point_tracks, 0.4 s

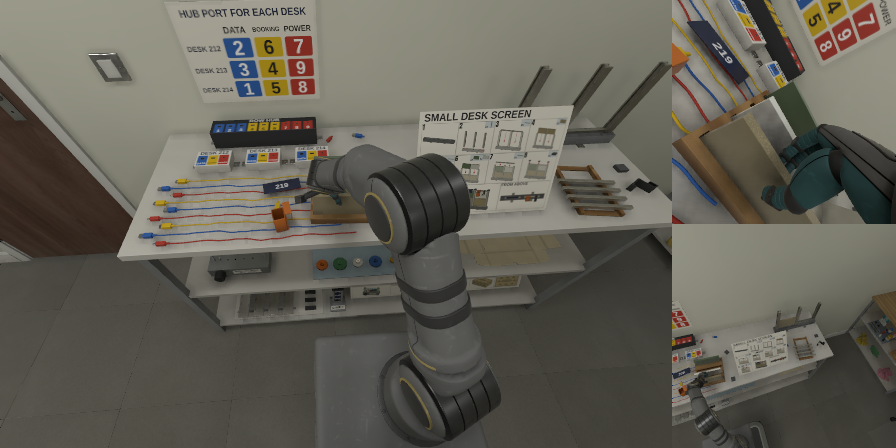R 9 -75 795, 26 57 78, -2 -81 59, 22, tips 12 22 104, 18 56 106, 4 57 105. Base. Camera 694, 0 -59 -81
0: (326.2, 164.9, 0.701)
1: (338.5, 202.0, 0.782)
2: (338.1, 190.6, 0.807)
3: (0.012, 0.022, 0.104)
4: (0.018, 0.056, 0.106)
5: (0.004, 0.057, 0.105)
base: (0.000, 0.000, 0.000)

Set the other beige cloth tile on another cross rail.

0: (330.8, 177.1, 0.734)
1: (342.1, 211.4, 0.816)
2: (341.6, 200.2, 0.841)
3: (0.013, 0.022, 0.105)
